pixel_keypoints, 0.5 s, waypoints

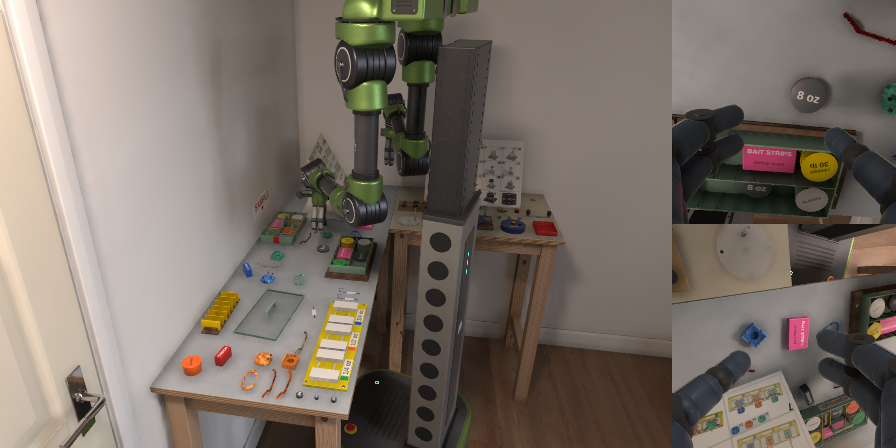R 220 -254 2067, -6 99 8, -18 7 -98, 48, tips 0 -33 145, 12 32 146, -12 32 147. L -55 3 1824, 0 91 42, 18 -41 89, 58, tips 0 38 145, 12 -37 146, -12 -37 146. Base. Camera 893, -1 -91 -42

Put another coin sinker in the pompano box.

R555360496553405493552405499t500500500i500500500m500500500 L482455496486493499480509494t500500500i500500500m500500500 B510466500
